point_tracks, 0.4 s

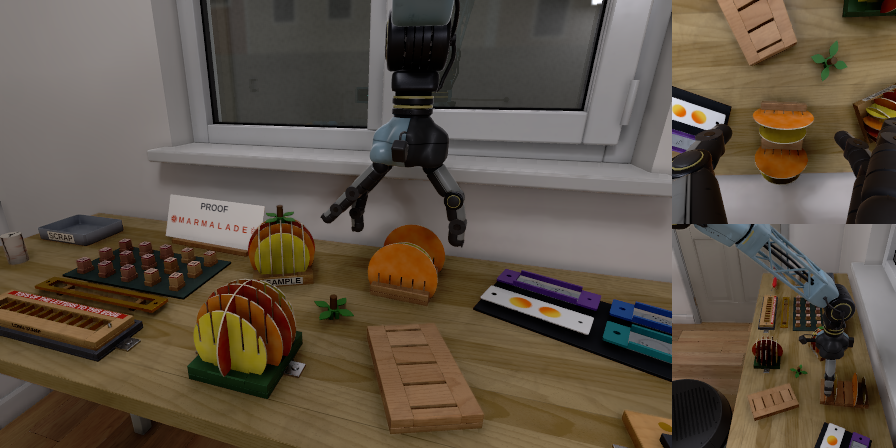R 113 4 617, 0 94 34, -93 -13 36, 141, tips 0 -83 176, 30 124 158, 0 81 178, -30 124 157. Camera 344, 0 -94 -34
0: (408.4, 152.3, 0.576)
1: (454.0, 232.1, 0.588)
2: (357.4, 219.2, 0.645)
3: (0.000, -0.083, 0.176)
4: (0.030, 0.124, 0.158)
5: (0.000, 0.081, 0.178)
6: (-0.030, 0.124, 0.157)

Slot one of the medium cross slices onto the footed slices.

0: (406.0, 185.2, 0.593)
1: (446.9, 261.5, 0.608)
2: (359.6, 247.4, 0.661)
3: (0.000, -0.078, 0.176)
4: (0.030, 0.126, 0.156)
5: (0.000, 0.075, 0.178)
